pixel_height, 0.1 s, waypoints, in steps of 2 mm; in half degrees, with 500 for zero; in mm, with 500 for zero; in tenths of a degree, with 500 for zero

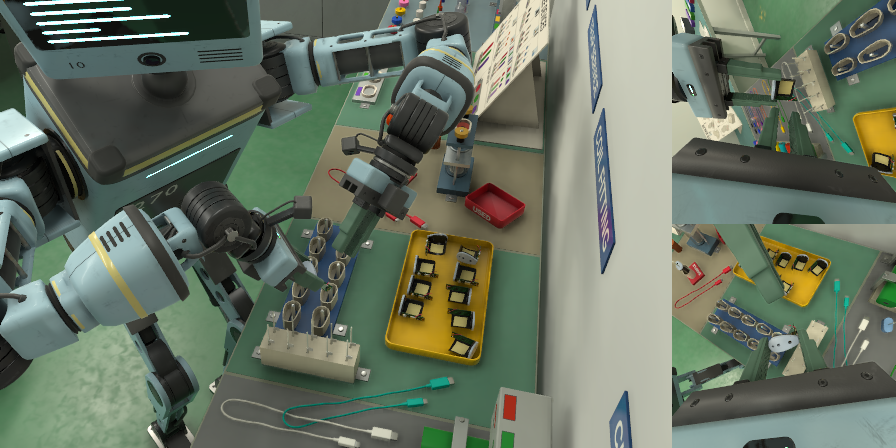R -44 726 689, 51 80 30, 45 5 -89, 40. L 14 697 715, -50 70 -52, 64 70 32, 16. Base. Camera 1720, 0 67 74, 100 0 0

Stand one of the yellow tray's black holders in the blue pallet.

R310265492500515519494 L375252500506513478498 B500499500
